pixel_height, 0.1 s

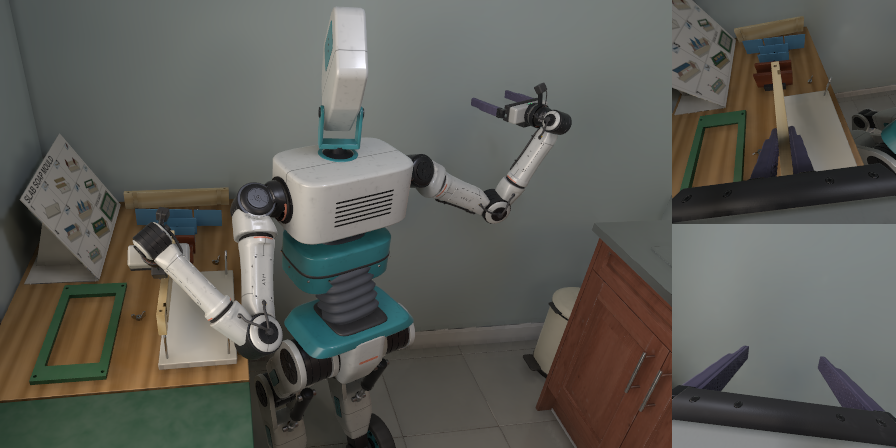R 532 554 1720, -49 7 87, 87 -7 49, 128. L -354 859 1125, -11 78 62, 98 0 18, 18. Base. Camera 1004, 4 52 85, 100 -7 0

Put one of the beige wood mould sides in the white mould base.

R491098451 L166273143500500500482 B500500500
